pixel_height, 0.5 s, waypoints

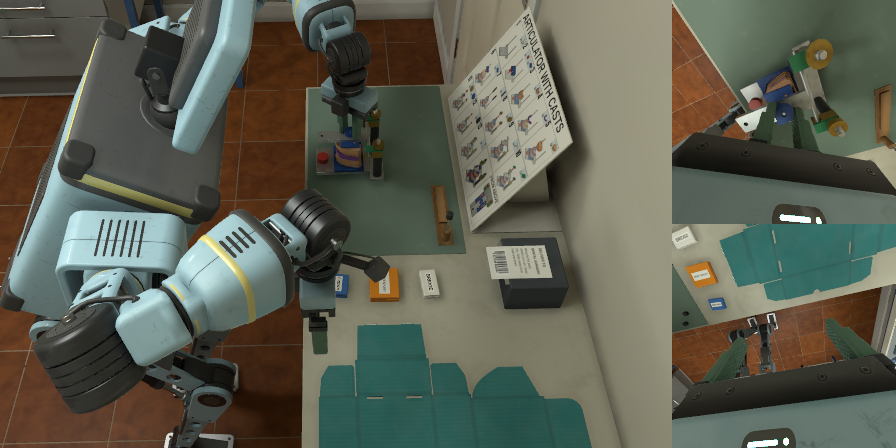R -36 928 582, 0 100 0, 2 0 -100, 110. L 16 1101 1153, 2 100 1, 82 -1 -57, 23. Base. Camera 1206, -1 78 63, 100 1 0

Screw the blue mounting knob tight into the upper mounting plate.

R320311278 L349132096500531501477 B500500500
